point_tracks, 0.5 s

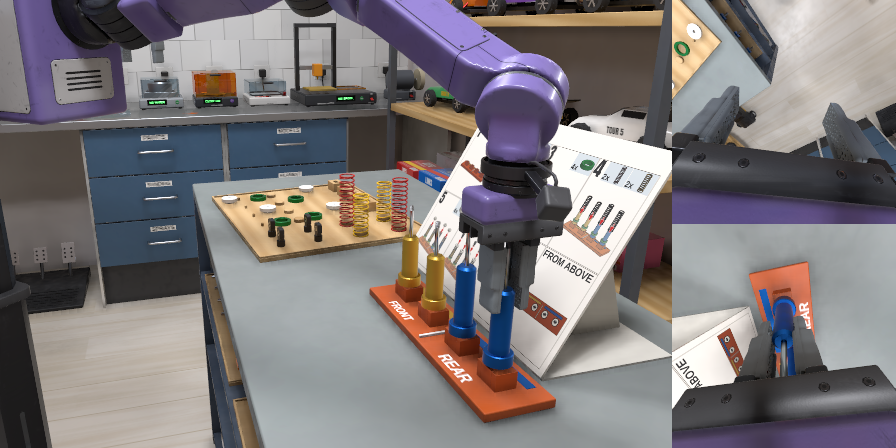R 183 79 653, 0 95 31, -95 10 -29, 23. L -464 -398 1431, 0 95 31, -88 -15 45, 94. Base. Camera 1220, 0 -95 -31
0: (512.7, 189.2, 0.616)
1: (519.9, 293.1, 0.659)
2: (485.5, 298.4, 0.647)
10: (135.5, 2.9, 1.394)
11: (123.7, 55.9, 1.457)
12: (158.6, 56.9, 1.405)
base: (0.000, 0.000, 0.000)

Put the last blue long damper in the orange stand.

0: (512.6, 193.1, 0.617)
1: (525.8, 295.7, 0.662)
2: (479.5, 302.8, 0.646)
10: (135.4, 2.9, 1.394)
11: (123.6, 56.0, 1.457)
12: (158.5, 56.9, 1.405)
